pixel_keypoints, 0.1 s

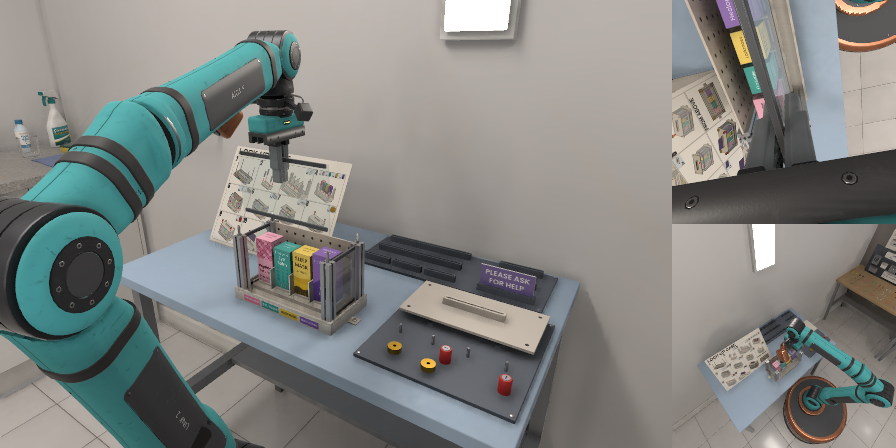R -110 -95 902, 1 93 37, -57 31 -76, 4. Base. Camera 1377, -1 -93 -37

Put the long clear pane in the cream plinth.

R436351505443440502437443507 B500500500
